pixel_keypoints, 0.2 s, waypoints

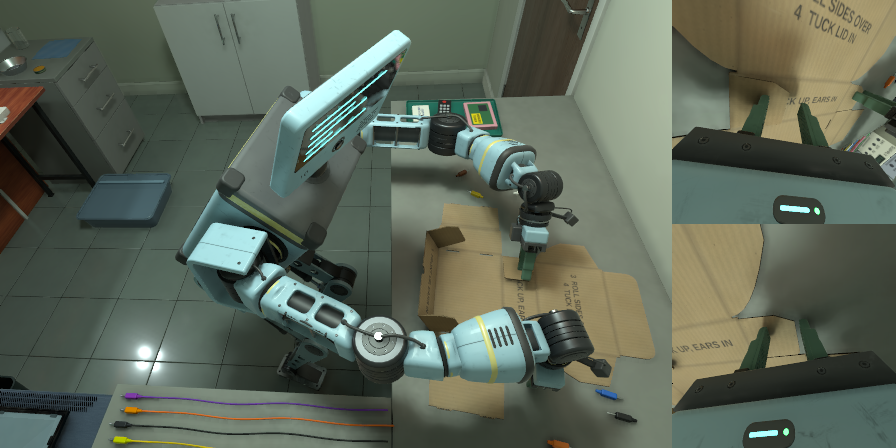R 409 307 891, 11 56 82, -19 82 -54, 42. L 454 111 1029, -1 94 35, -23 34 -91, 41. Base. Camera 927, -9 -64 -76

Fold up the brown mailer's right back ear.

R708686511691690511693738508 L694504509687582506682562512 B500500500
